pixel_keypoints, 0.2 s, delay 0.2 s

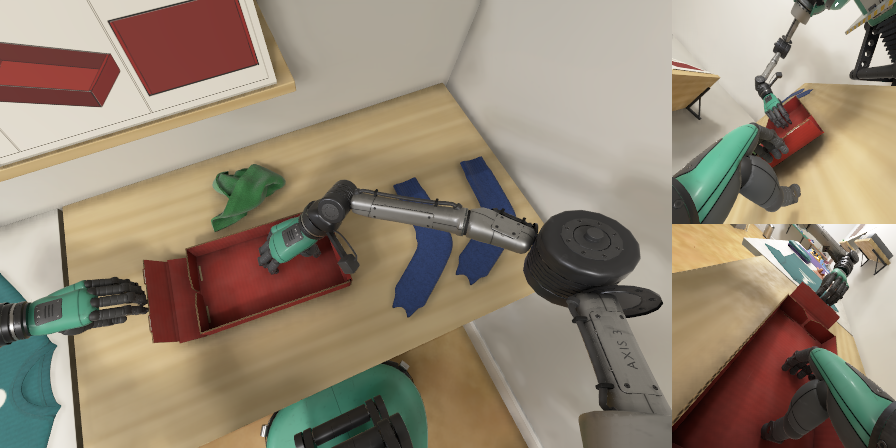R -91 80 680, -1 37 93, -94 31 -14, 81, tips 16 -3 124, 21 92 125, 4 95 125, -13 95 122, -28 95 107. L -393 171 596, 42 21 88, -85 44 30, 47, tips 15 -16 124, 21 -78 125, 4 -78 125, -13 -78 122, -27 -80 109. Base. Camera 676, 0 -38 -93

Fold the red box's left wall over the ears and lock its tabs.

R452533531480547524440568528t499504500i500502500m500499501r500501500l500501500 L231627503294633504318612498t500500501i500501500m500500500r500500500l499499500 B500500500
